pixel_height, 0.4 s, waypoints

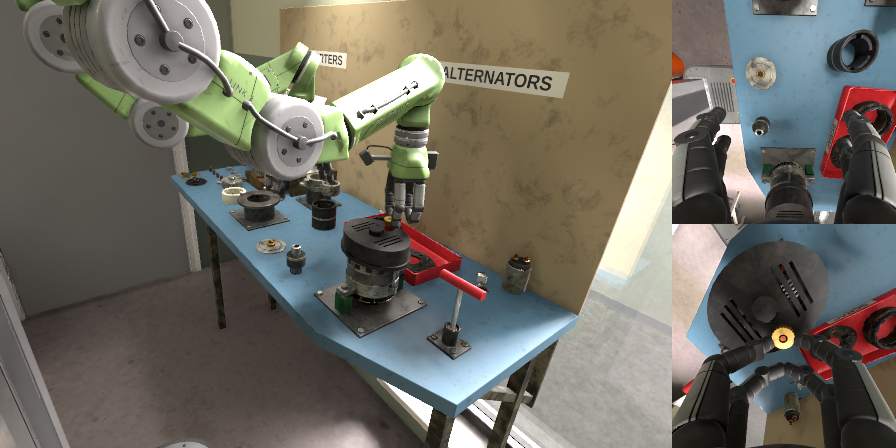R 142 314 690, 1 100 1, -7 0 100, 17, tips 16 -17 145, 18 17 146, -18 5 142, -18 -5 141. L -72 306 870, 0 100 -1, 82 0 57, 126, tips 19 74 147, 18 -73 147, -18 -73 147, -18 74 147. Base. Camera 500, 2 43 90, 100 -4 0

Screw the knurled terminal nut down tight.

R398217187500501501499t500499500i500501500m500501500r500499500 L299179195500500500500t500500500i500500500m500500500r500501500 B500500500
